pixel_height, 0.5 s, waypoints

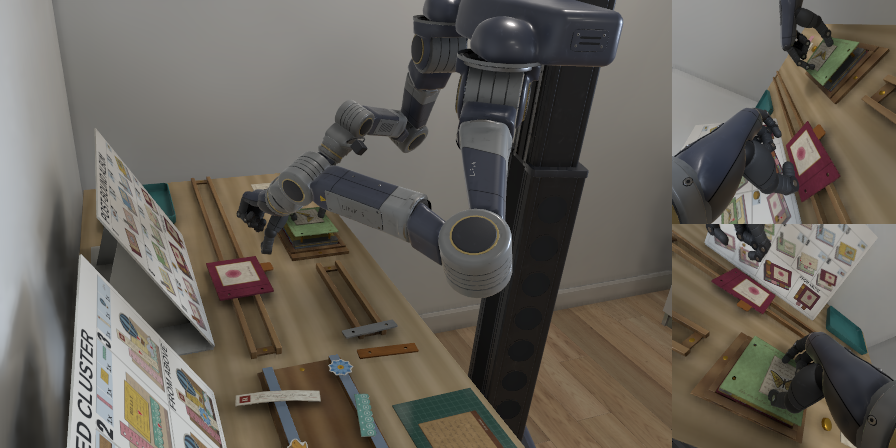R -40 580 1222, 2 100 -9, -94 -1 -33, 31, tips 15 15 124, 15 77 125, 6 45 62, -10 43 56, -22 41 51. L -123 535 999, -35 94 5, 29 16 -95, 26, tips 16 -18 106, 16 -75 108, 6 -44 74, -10 -40 66, -21 -39 60. Base. Camera 639, 2 44 90, 100 -4 0

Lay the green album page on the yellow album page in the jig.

R306215053500501500485t501508499i501492499m500500500r500500500l500500501 L258240104500500500501t500500500m500500500r500499499l500500500 B500500500
